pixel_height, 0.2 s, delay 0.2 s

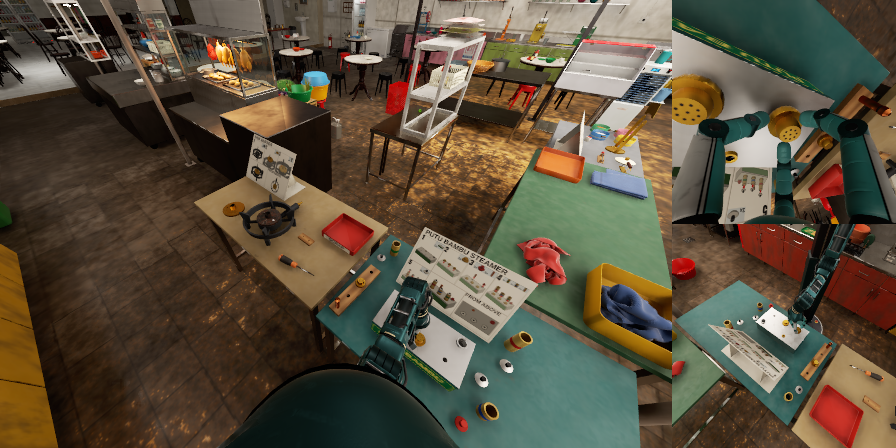R 230 849 322, -22 95 22, -68 -31 66, 42, tips 0 -29 152, 26 15 152, -25 14 152. Base. Camera 971, 0 72 69, 100 0 0

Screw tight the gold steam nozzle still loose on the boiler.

R397317122500398499501t500500500i500500500m500500500 B500500500
